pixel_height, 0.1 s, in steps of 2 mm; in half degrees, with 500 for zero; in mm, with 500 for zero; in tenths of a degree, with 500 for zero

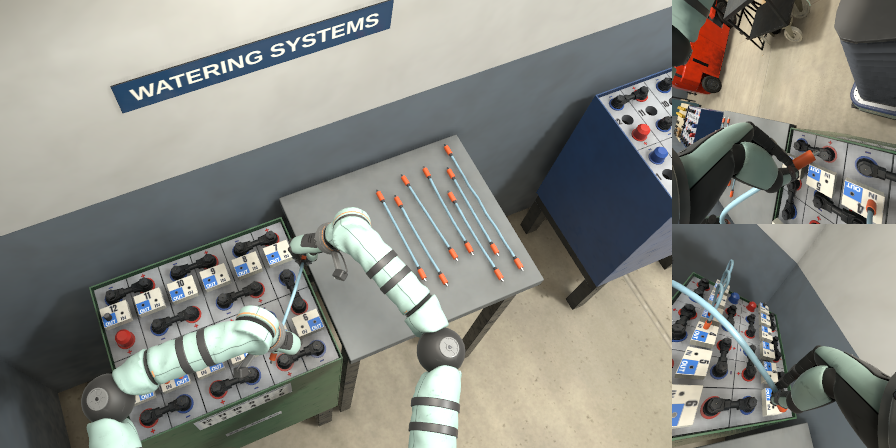R -45 1334 564, -2 100 -4, -96 -1 27, 0, tips 10 33 105, 13 48 107, 6 38 52. L -97 1336 375, -35 90 25, -93 -37 4, 0, tips 13 -33 104, 13 -49 105, 6 -38 51. Base. Camera 2394, 2 90 44, 100 -2 0

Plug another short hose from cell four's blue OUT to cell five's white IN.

R302260530500500500500t505525489i505473487m500500500 L276344529500500500500t502479491i504522490m500500500 B489533487
